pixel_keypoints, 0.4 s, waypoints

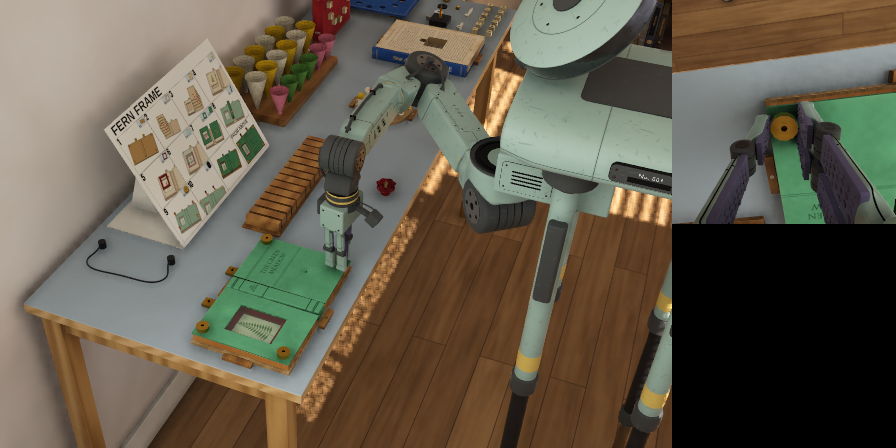R 9 64 1773, -1 78 63, -50 54 -68, 25. Base. Camera 1220, 1 -77 -63

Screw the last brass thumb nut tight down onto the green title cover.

R505476500508544493499547507
